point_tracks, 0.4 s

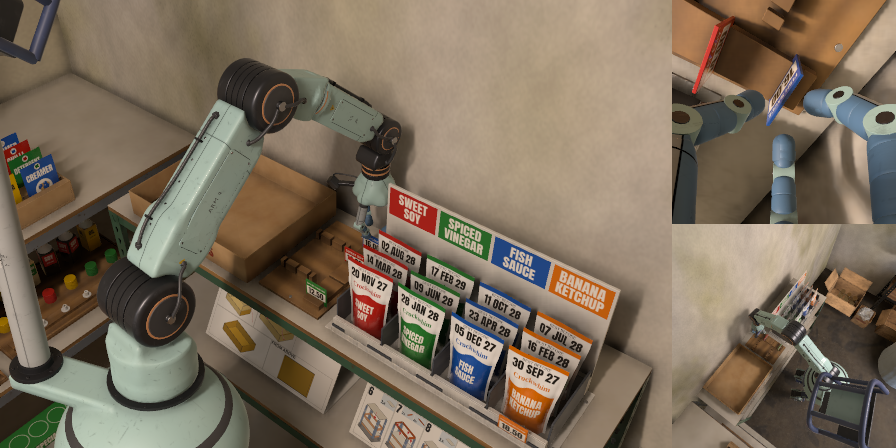R 84 7 1643, 1 76 65, 63 -50 59, 33, tips 0 -24 147, 21 12 147, -21 12 147. Base. Camera 1146, -1 -77 -64
0: (374.4, 182.9, 1.566)
1: (365.6, 232.5, 1.628)
2: (380.0, 220.4, 1.659)
3: (0.000, -0.024, 0.147)
4: (0.021, 0.012, 0.147)
5: (-0.021, 0.012, 0.147)
base: (0.000, 0.000, 0.000)

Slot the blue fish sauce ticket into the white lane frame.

0: (374.1, 187.3, 1.573)
1: (366.0, 236.1, 1.636)
2: (379.4, 224.6, 1.665)
3: (0.000, -0.021, 0.146)
4: (0.019, 0.010, 0.146)
5: (-0.019, 0.011, 0.146)
